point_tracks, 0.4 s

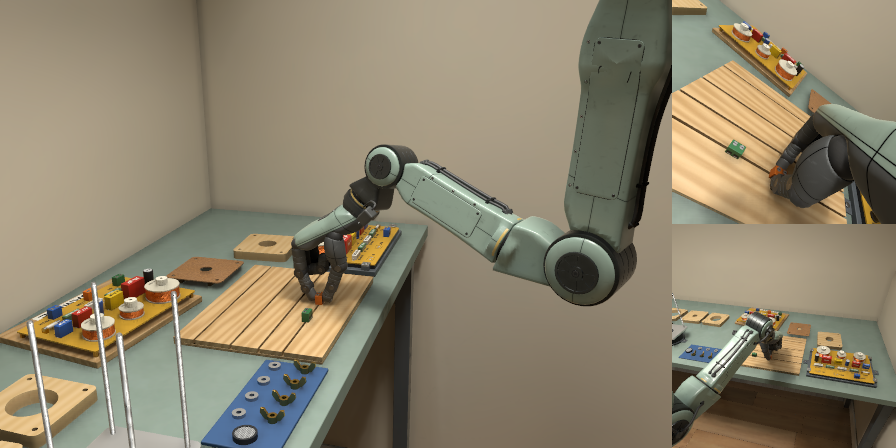R -28 120 1169, 1 95 30, -94 -9 33, 0, tips 19 43 148, 22 70 150, 8 53 81, -13 48 73. Camera 503, -1 -95 -30
0: (317.5, 226.2, 1.133)
1: (324.3, 291.5, 1.166)
2: (313.8, 290.0, 1.173)
3: (0.019, 0.043, 0.148)
4: (0.022, 0.070, 0.150)
5: (0.008, 0.053, 0.081)
6: (-0.013, 0.048, 0.073)

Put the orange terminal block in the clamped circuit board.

0: (317.5, 225.0, 1.132)
1: (324.3, 290.4, 1.165)
2: (313.7, 289.0, 1.172)
3: (0.021, 0.054, 0.145)
4: (0.023, 0.059, 0.147)
5: (0.008, 0.053, 0.077)
6: (-0.013, 0.050, 0.069)
